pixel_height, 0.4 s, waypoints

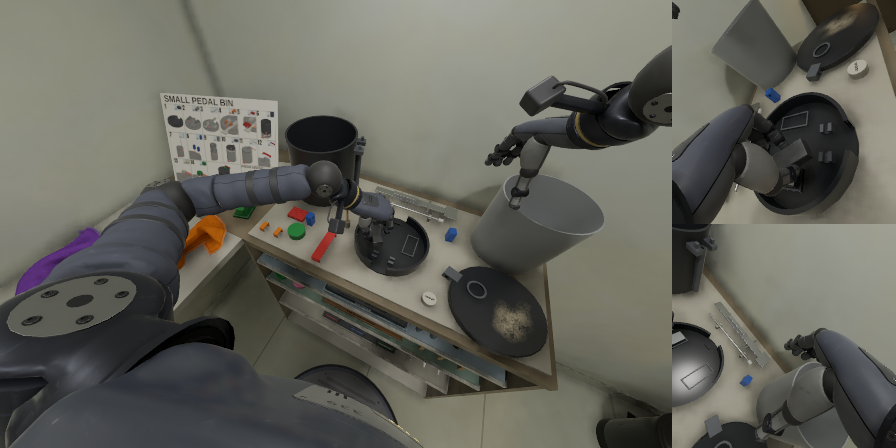R 304 263 320, 0 100 0, 12 0 99, 96, tips 15 -12 123, 21 106 124, 4 106 125, -13 107 122, -28 104 102. L 108 470 353, 14 99 6, -99 15 -2, 10, tips 16 -29 124, 15 -62 125, 7 -45 62, -10 -42 56, -22 -42 51. Base. Camera 545, 0 77 63, 100 0 0

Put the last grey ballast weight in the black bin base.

R503178282 L400233074506534496490t502476491i504522491m500500500r500500500l500500500 B500500500
